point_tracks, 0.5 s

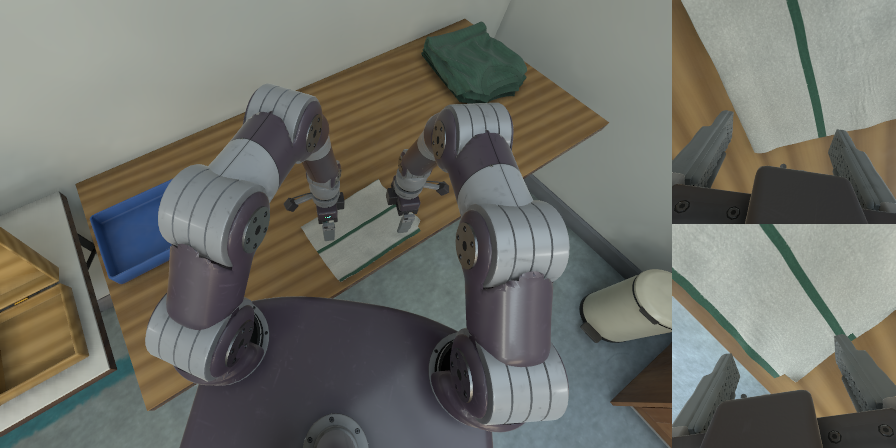R 177 -30 923, 0 47 88, -13 -88 46, 92. L -25 -9 911, 1 47 88, 13 88 -46, 92. Base. Head 8 62. Camera 878, 0 -47 -88
0: (405.9, 188.5, 0.817)
1: (402.4, 229.9, 0.897)
2: (393.6, 195.7, 0.949)
10: (324.4, 196.6, 0.805)
11: (328.4, 237.9, 0.885)
12: (323.6, 202.7, 0.937)
base: (0.000, 0.000, 0.000)
head: (0.141, 1.082)

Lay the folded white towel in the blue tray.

0: (401.2, 197.3, 0.794)
1: (390.4, 238.7, 0.874)
2: (396.5, 203.9, 0.925)
10: (332.2, 182.2, 0.814)
11: (327.8, 223.9, 0.895)
12: (337.2, 190.3, 0.946)
